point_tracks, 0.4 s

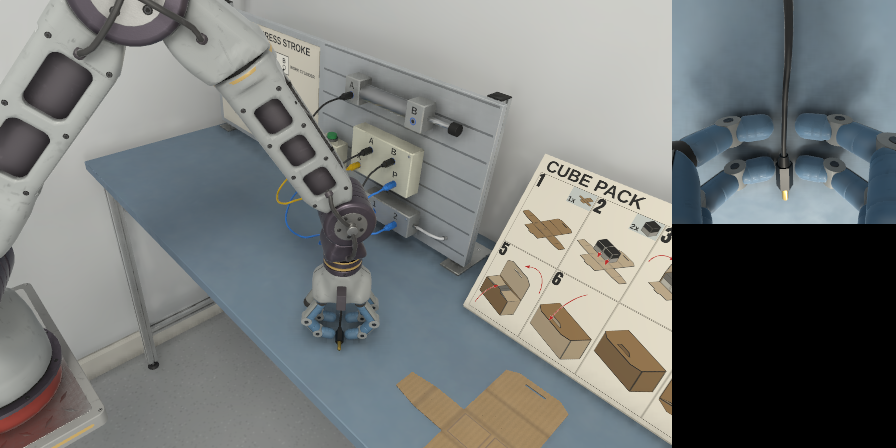R 7 180 862, -2 79 61, 100 4 -1, 15, tips 18 -15 131, 18 16 131, -18 16 130, -18 -15 130. Base. Camera 635, 5 -82 -57
0: (341.0, 277.2, 0.788)
1: (328.8, 327.8, 0.862)
2: (349.0, 328.6, 0.861)
3: (0.018, -0.015, 0.131)
4: (0.018, 0.016, 0.131)
5: (-0.018, 0.016, 0.130)
6: (-0.018, -0.015, 0.130)
base: (0.000, 0.000, 0.000)

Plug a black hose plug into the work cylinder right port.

0: (341.0, 277.9, 0.789)
1: (332.0, 328.4, 0.863)
2: (345.8, 328.9, 0.863)
3: (0.018, -0.011, 0.131)
4: (0.018, 0.008, 0.131)
5: (-0.018, 0.015, 0.131)
